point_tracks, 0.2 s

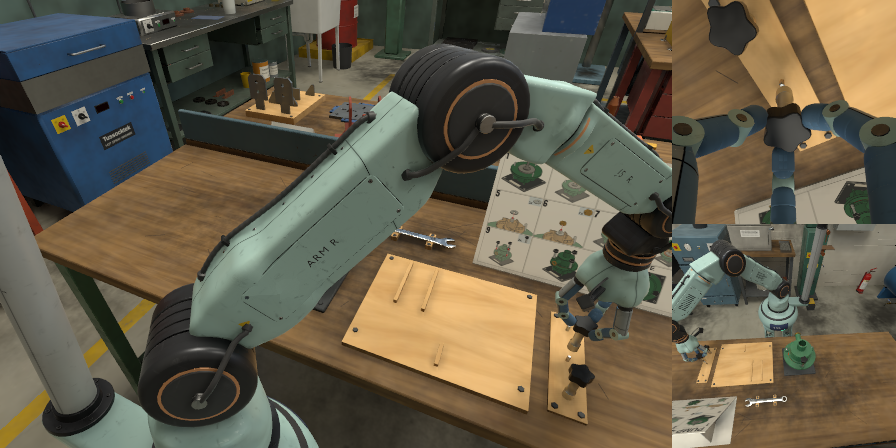R 426 168 668, 3 79 62, -12 -61 78, 29, tips 0 -22 145, 20 11 146, -20 11 146. Base. Camera 653, -2 -79 -61
0: (615.4, 271.5, 0.594)
1: (595.4, 333.7, 0.649)
2: (577.5, 310.6, 0.687)
3: (0.000, -0.022, 0.145)
4: (0.020, 0.011, 0.146)
5: (-0.020, 0.011, 0.146)
base: (0.000, 0.000, 0.000)

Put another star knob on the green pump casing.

0: (606.9, 244.9, 0.577)
1: (586.0, 307.7, 0.637)
2: (570.8, 292.7, 0.663)
3: (0.000, -0.011, 0.141)
4: (0.004, 0.001, 0.137)
5: (-0.004, 0.004, 0.138)
